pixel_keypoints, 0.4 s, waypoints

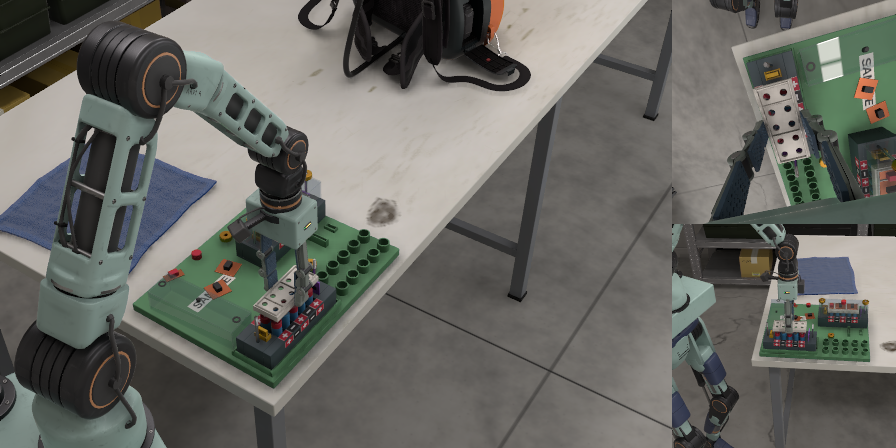R -82 101 1531, 0 76 65, -83 -36 42, 49. Base. Camera 2066, 0 -75 -66

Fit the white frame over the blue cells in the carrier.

R446511502465604502435582501 B500500500
